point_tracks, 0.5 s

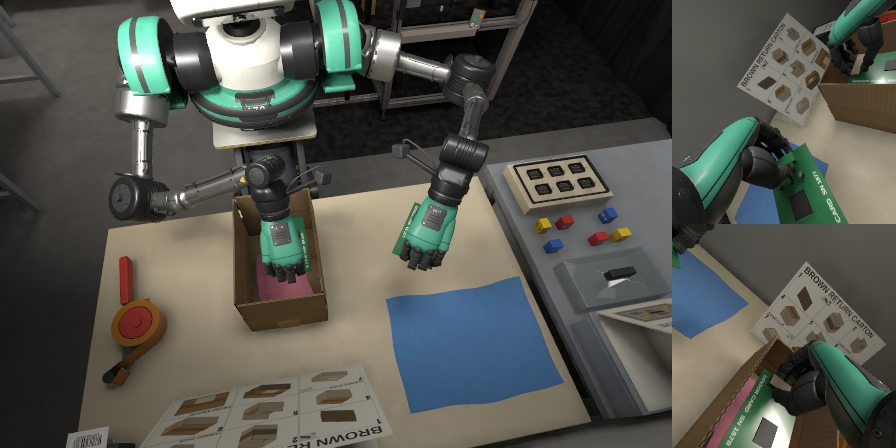R -86 89 787, -1 52 86, 24 83 -50, 11, tips 16 32 124, 22 57 126, 4 57 125, -12 56 122, -27 53 109. L 152 55 749, 0 51 86, 45 -77 46, 11, tips 15 -34 124, 22 -60 125, 4 -61 125, -12 -60 122, -27 -57 109. Base. Camera 1711, 0 -51 -86
0: (288.1, 237.9, 0.684)
1: (292.4, 259.1, 0.794)
2: (295.2, 272.1, 0.779)
3: (0.016, 0.032, 0.124)
4: (0.022, 0.057, 0.126)
5: (0.004, 0.057, 0.125)
6: (-0.012, 0.056, 0.122)
7: (-0.027, 0.053, 0.109)
10: (423.4, 219.7, 0.646)
11: (413.8, 244.6, 0.756)
12: (408.4, 256.9, 0.742)
13: (0.015, -0.034, 0.124)
14: (0.022, -0.060, 0.125)
15: (0.004, -0.061, 0.125)
16: (-0.012, -0.060, 0.122)
17: (-0.027, -0.057, 0.109)
base: (0.000, 0.000, 0.000)

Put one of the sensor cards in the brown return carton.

0: (293.1, 254.8, 0.745)
1: (297.0, 274.4, 0.853)
2: (298.5, 282.4, 0.843)
3: (0.015, 0.054, 0.116)
4: (0.021, 0.044, 0.120)
5: (0.005, 0.052, 0.123)
6: (-0.012, 0.052, 0.120)
10: (423.3, 219.5, 0.645)
11: (412.9, 246.5, 0.753)
12: (409.3, 254.6, 0.744)
13: (0.015, -0.057, 0.115)
14: (0.020, -0.047, 0.121)
15: (0.004, -0.056, 0.124)
16: (-0.012, -0.056, 0.121)
